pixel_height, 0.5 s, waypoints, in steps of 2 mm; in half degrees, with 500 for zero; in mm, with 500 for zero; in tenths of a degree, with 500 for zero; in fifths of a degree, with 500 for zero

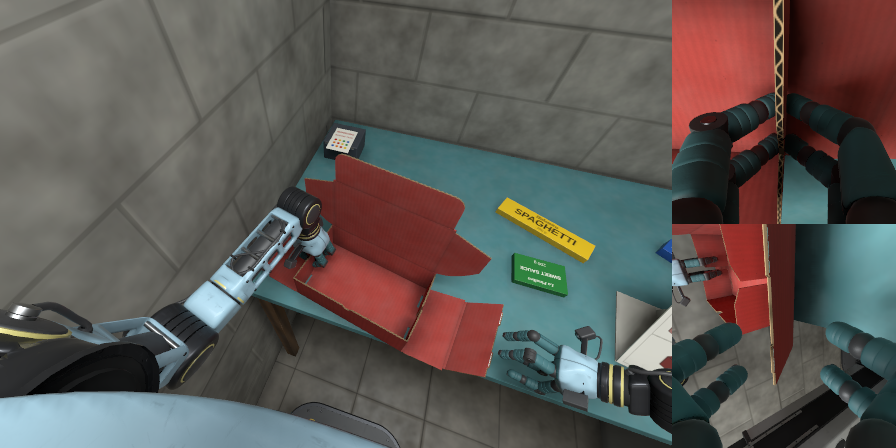R 327 610 138, -71 56 42, 48 83 -28, 56, tips 19 -36 119, 19 36 119, -19 36 119, -19 -37 119. L -52 670 389, 9 99 7, -87 5 49, 0, tips 18 6 130, 19 -6 129, -19 -7 129, -19 6 128. Base. Head 17 54. Camera 1512, 0 80 59, 100 0 0

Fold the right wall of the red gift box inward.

R503360435504500507499i500500500m500500501r500500500 L315258417499500501500t501478487i501530480m501528481r501473482 B500500500
